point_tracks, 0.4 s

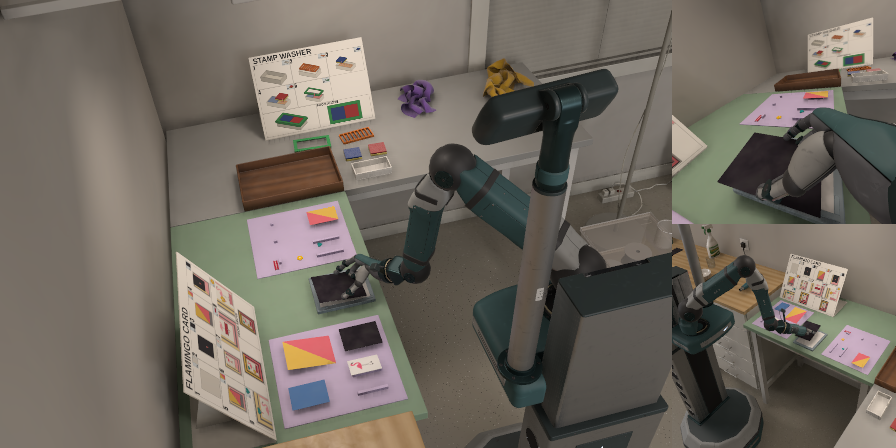R 16 161 1780, -72 62 32, -23 -64 74, 52, tips 15 2 125, 16 93 126, 6 45 63. Base. Camera 1360, -9 -74 -67
0: (373.2, 255.5, 1.742)
1: (343.9, 291.6, 1.753)
2: (337.7, 272.9, 1.806)
3: (0.015, 0.002, 0.125)
4: (0.016, 0.093, 0.126)
5: (0.006, 0.045, 0.063)
base: (0.000, 0.000, 0.000)

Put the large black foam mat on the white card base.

0: (375.2, 251.1, 1.759)
1: (344.7, 283.9, 1.779)
2: (340.7, 269.4, 1.821)
3: (0.015, 0.013, 0.125)
4: (0.016, 0.083, 0.127)
5: (0.006, 0.044, 0.063)
